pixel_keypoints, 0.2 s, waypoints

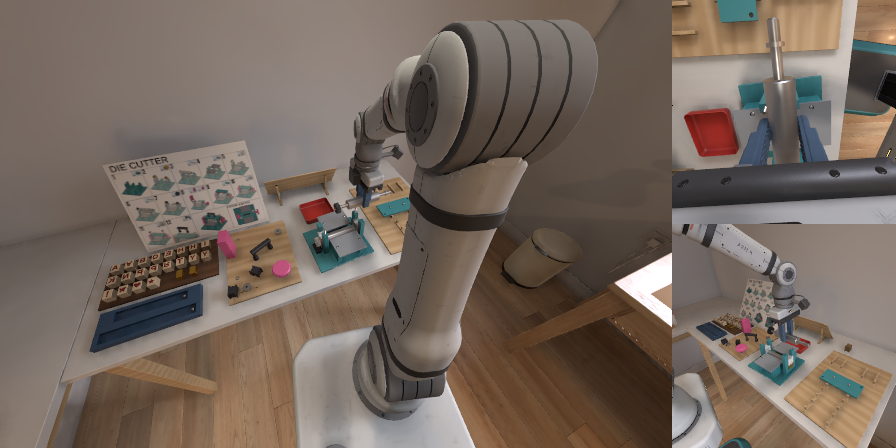R 82 -75 689, 0 66 75, 40 69 -61, 29. Base. Camera 657, 0 -66 -75

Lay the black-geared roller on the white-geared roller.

R511416481509463471511470496
